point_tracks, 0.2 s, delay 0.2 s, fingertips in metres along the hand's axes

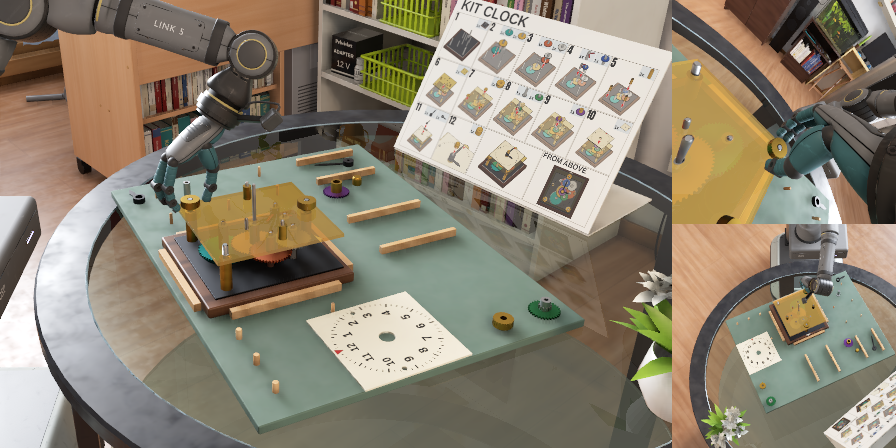R -202 -35 1176, -3 87 49, -87 22 -44, 35, tips 11 16 104, 19 63 105, 5 64 105. Base. Camera 649, 3 -87 -49
0: (184.4, 117.3, 1.118)
1: (208.1, 193.9, 1.188)
2: (170.7, 202.0, 1.164)
3 thumb: (0.011, 0.016, 0.104)
4 index: (0.019, 0.063, 0.105)
5 middle: (0.005, 0.064, 0.105)
base: (0.000, 0.000, 0.000)

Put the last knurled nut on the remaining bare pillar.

0: (182.5, 90.3, 1.099)
1: (206.4, 169.8, 1.170)
2: (169.2, 177.5, 1.146)
3 thumb: (0.012, 0.015, 0.104)
4 index: (0.020, 0.062, 0.105)
5 middle: (0.005, 0.062, 0.105)
